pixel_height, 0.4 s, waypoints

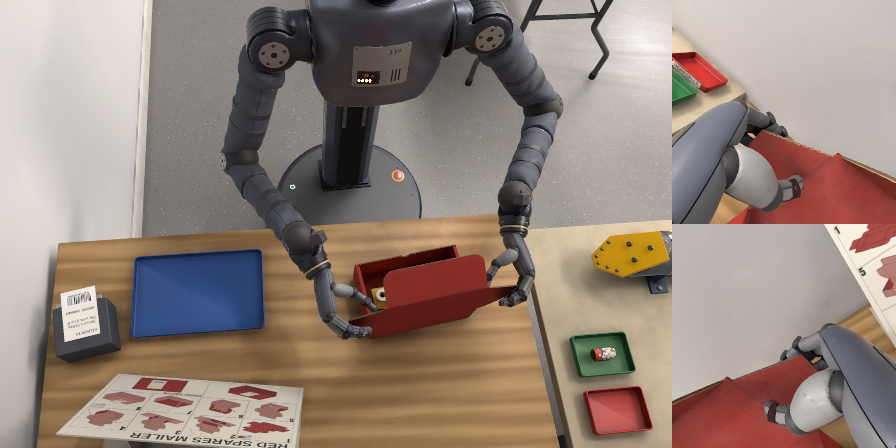R 112 1195 325, 91 24 -33, -34 1 -94, 31, tips 15 24 124, 21 70 125, 4 70 125, -13 70 121, -27 72 109. L 386 1195 384, -66 26 -70, -73 0 69, 31, tips 15 -24 124, 21 -70 125, 4 -70 125, -12 -70 121, -27 -72 109. Base. Camera 1383, 3 91 41, 100 -4 0

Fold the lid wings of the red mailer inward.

R373317187500527500501t500500500i500500500m500499500r500500500l500501500 L490293189500472500499t500500500i500500500m500500500l500500500 B500500500
